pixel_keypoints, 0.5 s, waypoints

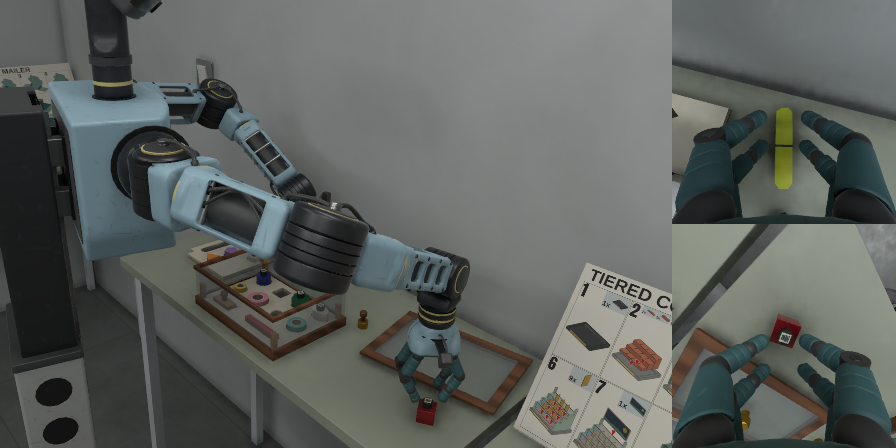R 155 277 1020, -4 92 40, -100 -1 -8, 31, tips 19 -23 132, 19 24 132, -19 23 131, -19 -24 131. L -32 62 1506, 25 60 76, 85 25 -47, 34, tips 19 25 131, 19 -25 131, -19 -25 131, -19 26 131. Base. Camera 704, 4 -92 -40

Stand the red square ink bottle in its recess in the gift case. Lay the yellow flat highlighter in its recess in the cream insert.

R596661504595749503582750505t500510498i500489498m500490498r500510498 L473501504492547506480541501t500491500i500509500m500509500r500491500 B500500500
